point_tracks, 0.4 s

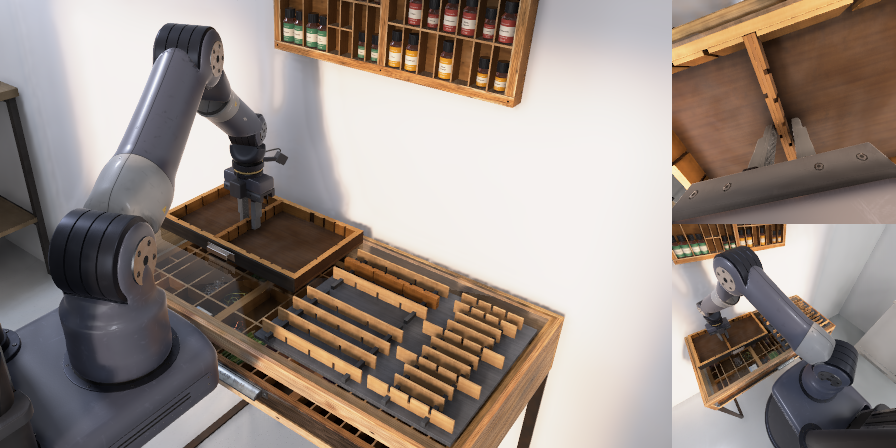R -196 -7 1484, -3 87 50, 80 32 -50, 25. Base. Camera 780, 3 -86 -51
0: (247.6, 172.2, 1.425)
1: (242.1, 216.7, 1.496)
2: (256.6, 223.0, 1.473)
base: (0.000, 0.000, 0.000)

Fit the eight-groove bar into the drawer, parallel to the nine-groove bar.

0: (250.1, 157.9, 1.401)
1: (244.7, 203.6, 1.473)
2: (259.0, 210.2, 1.449)
